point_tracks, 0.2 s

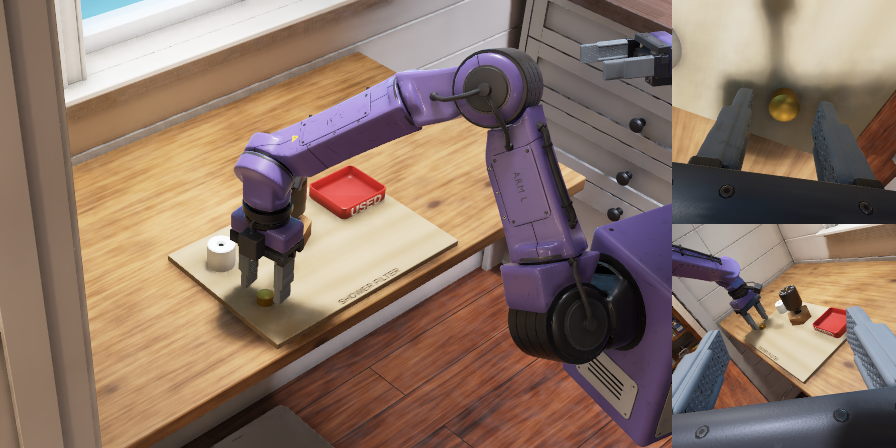R 402 -248 1708, -99 13 -8, -12 -37 92, 94. L -102 88 1626, -6 79 61, 83 38 -42, 49. Base. Camera 1095, 5 -80 -60
0: (674.4, 51.6, 1.717)
1: (611.6, 69.7, 1.655)
2: (586.2, 51.9, 1.760)
10: (266.4, 217.5, 1.553)
11: (283.9, 292.9, 1.611)
12: (245.9, 274.0, 1.640)
base: (0.000, 0.000, 0.000)

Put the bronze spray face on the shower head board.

0: (674.4, 51.6, 1.717)
1: (611.7, 69.8, 1.655)
2: (586.2, 51.9, 1.760)
10: (268.0, 189.9, 1.528)
11: (289.9, 262.9, 1.596)
12: (243.6, 244.2, 1.619)
